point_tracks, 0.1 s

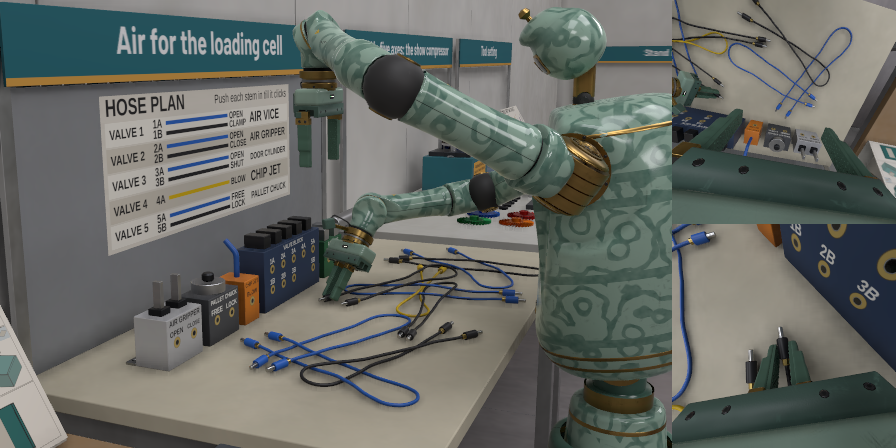R -9 155 1821, -42 88 -21, -66 -14 73, 14. L -29 -121 1466, 1 98 20, -40 18 -90, 110. Base. Camera 532, 0 -98 -20
0: (353.2, 244.8, 1.847)
1: (335.9, 294.3, 1.809)
2: (325.7, 291.2, 1.834)
10: (318.4, 87.7, 1.442)
11: (303.4, 159.8, 1.407)
12: (333.5, 151.8, 1.524)
base: (0.000, 0.000, 0.000)

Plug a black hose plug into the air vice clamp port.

0: (358.0, 230.0, 1.843)
1: (338.0, 278.6, 1.811)
2: (330.5, 276.2, 1.832)
10: (318.9, 87.4, 1.442)
11: (303.8, 159.4, 1.407)
12: (333.8, 151.5, 1.524)
